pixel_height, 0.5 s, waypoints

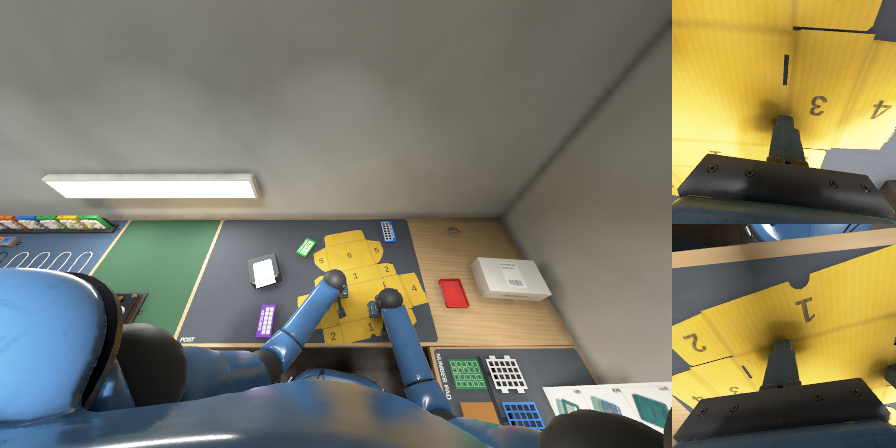R 163 908 277, -1 99 13, -100 0 -10, 0. L -5 908 340, -1 99 12, -100 0 -9, 0. Base. Camera 925, 0 78 62, 100 0 0

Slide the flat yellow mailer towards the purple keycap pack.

R371323015500500500500 L330298015500500500501 B500500500
